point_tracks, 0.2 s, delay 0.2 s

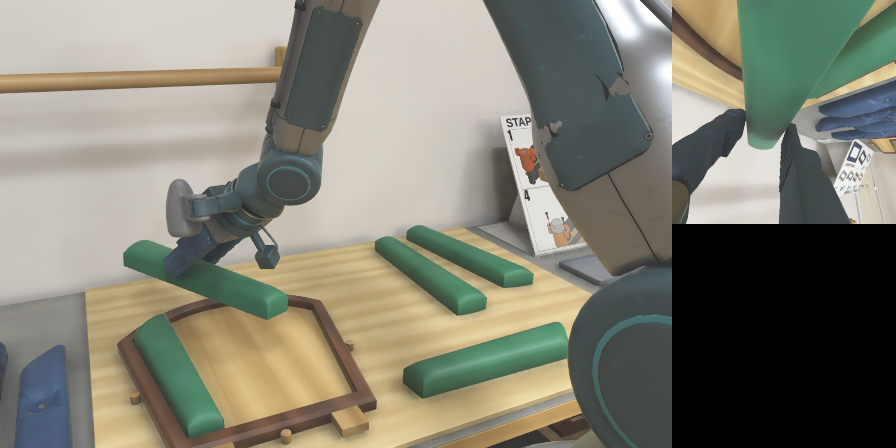R -222 57 785, -68 52 52, -51 16 -84, 47. Base. Camera 446, 0 -94 -34
0: (226.4, 219.0, 0.723)
1: (193.8, 258.3, 0.813)
2: (157.7, 268.9, 0.757)
base: (0.000, 0.000, 0.000)

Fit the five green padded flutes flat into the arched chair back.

0: (231.2, 237.1, 0.671)
1: (204.6, 276.7, 0.766)
2: (165.7, 279.0, 0.726)
